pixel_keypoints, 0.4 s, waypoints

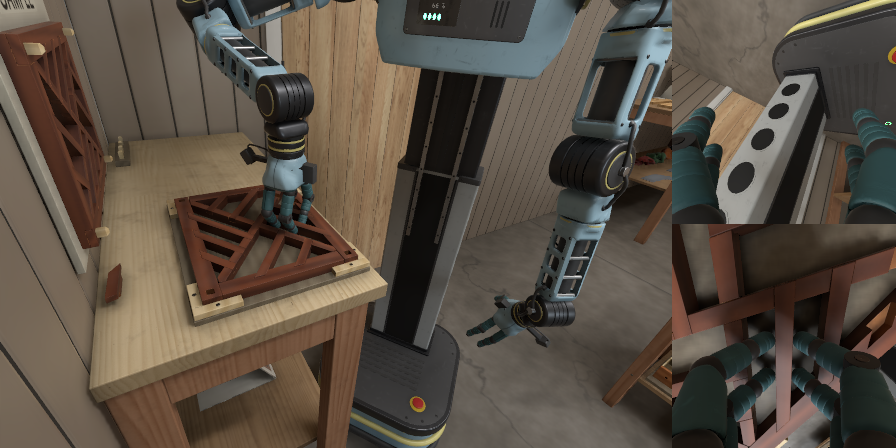R -88 -6 615, -5 83 55, 41 -49 77, 14, tips 19 -15 131, 19 15 131, -19 14 131, -19 -16 131. L 415 259 885, -12 37 92, -72 61 -33, 112, tips 19 66 131, 19 -66 131, -19 -66 131, -19 66 131. Base. Camera 1220, 6 -85 -52

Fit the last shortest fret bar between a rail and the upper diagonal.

R450393489447493486458478494t500498500i500502500m500502500r500498500 L680635500t500500500r500500500 B500500500
